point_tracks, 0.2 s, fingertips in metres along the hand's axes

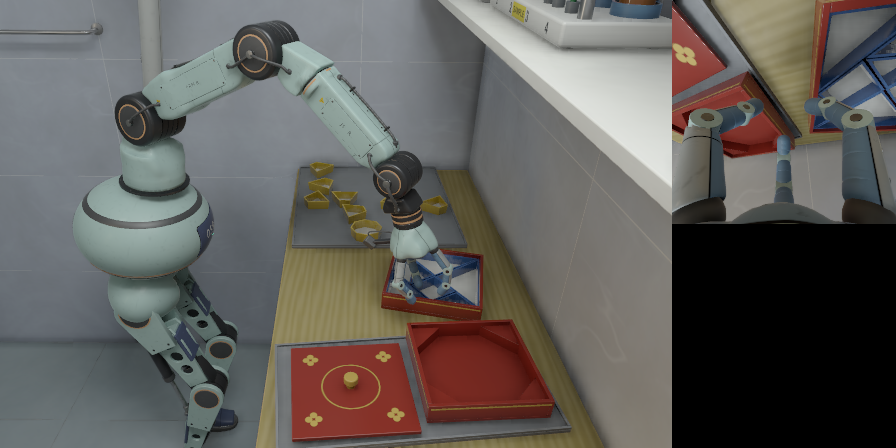R 178 133 1124, 25 90 37, 75 -42 51, 54, tips 0 -35 146, 30 17 147, -31 17 147. Base. Camera 773, 1 -87 -50
0: (410.7, 236.0, 1.080)
1: (409.9, 297.0, 1.105)
2: (434.3, 279.6, 1.143)
3 thumb: (0.000, -0.035, 0.146)
4 index: (0.030, 0.017, 0.147)
5 middle: (-0.031, 0.017, 0.147)
base: (0.000, 0.000, 0.000)

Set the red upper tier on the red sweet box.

0: (408.1, 245.5, 1.059)
1: (405.4, 307.5, 1.084)
2: (436.8, 293.1, 1.105)
5 middle: (-0.030, 0.017, 0.147)
